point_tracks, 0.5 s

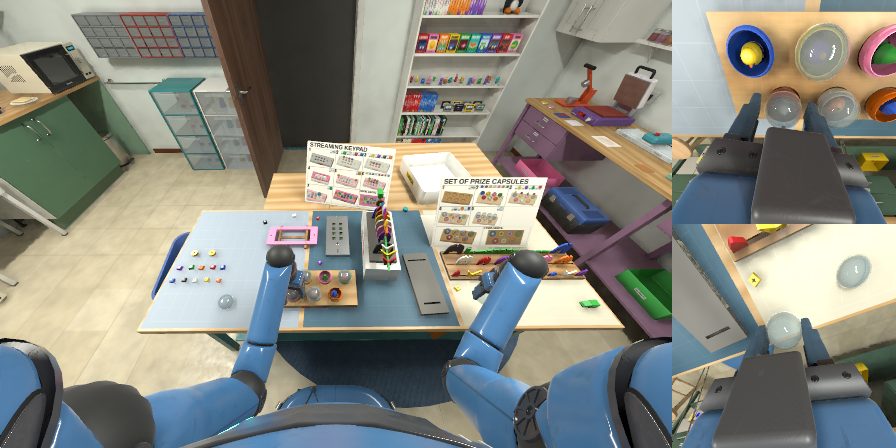R 489 235 734, 6 60 80, 98 10 -15, 48. L -154 241 797, 0 66 75, 99 13 -12, 63. Base. Head 0 49. Camera 1630, 0 -66 -75
0: (503.9, 280.2, 0.639)
1: (473.1, 293.3, 0.739)
2: (495.5, 296.3, 0.729)
10: (285.9, 274.4, 0.707)
11: (302.9, 292.8, 0.792)
12: (280.5, 289.0, 0.802)
base: (0.000, 0.000, 0.000)
head: (-0.002, 0.849)

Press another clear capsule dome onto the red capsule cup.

0: (503.9, 280.3, 0.639)
1: (473.7, 293.4, 0.739)
2: (494.8, 296.2, 0.730)
10: (284.1, 272.5, 0.687)
11: (302.2, 289.9, 0.776)
12: (279.3, 286.1, 0.786)
head: (-0.005, 0.849)
